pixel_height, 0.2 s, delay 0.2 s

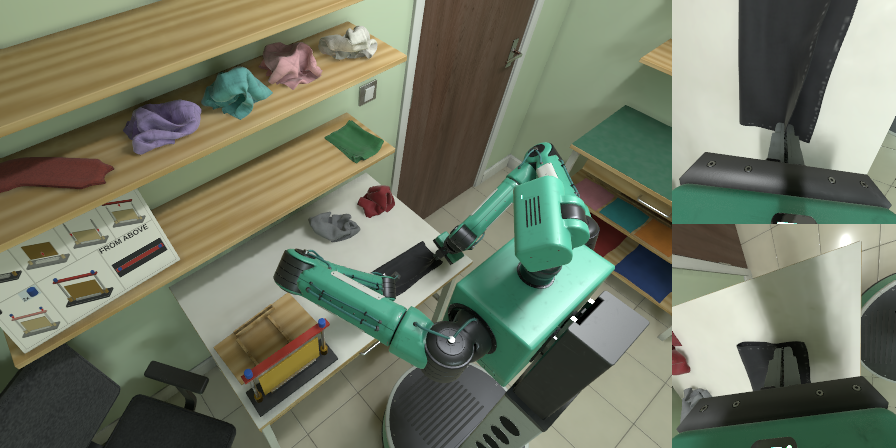R 378 1377 964, -21 93 29, 55 36 -76, 2. L 92 1379 766, -23 92 30, 52 38 -76, 2. Base. Camera 1405, -1 77 63, 100 1 0

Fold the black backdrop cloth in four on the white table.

R436255028500500500498 L364301027500500500499 B500500500
